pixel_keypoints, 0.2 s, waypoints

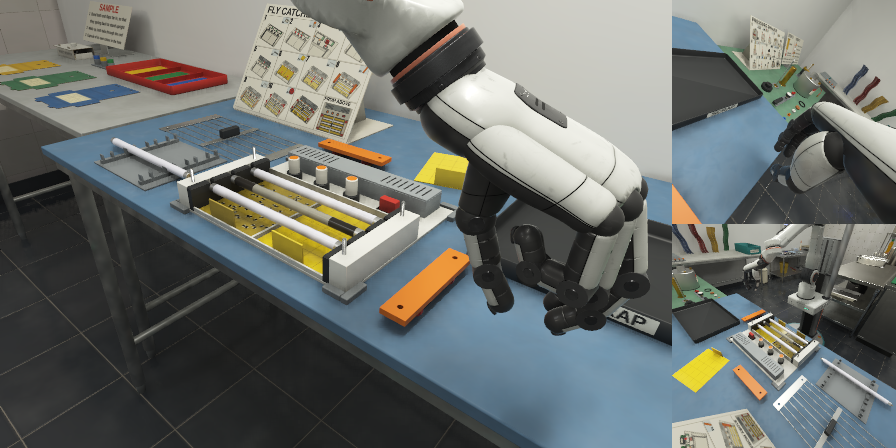R 163 62 383, 6 89 46, 93 12 -36, 23, tips 21 44 176, 34 88 178, 9 89 178, -14 57 93, -30 56 84. Base. Camera 380, 1 -86 -50

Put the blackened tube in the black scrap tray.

R654378605624562585661565608t501504500i500496499m500496499r500500500l500501499 B500500500
